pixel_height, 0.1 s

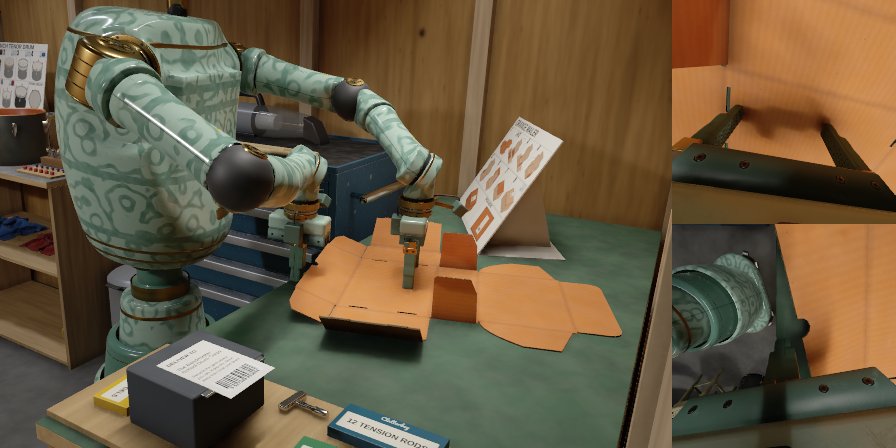R -63 438 1087, -5 100 1, 96 5 -27, 0. L 163 435 1113, -1 100 0, -21 0 -98, 109. Base. Camera 450, 1 29 96, 100 -3 0

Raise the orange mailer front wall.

R296276008500500500500 L409274008501501501501 B500500500
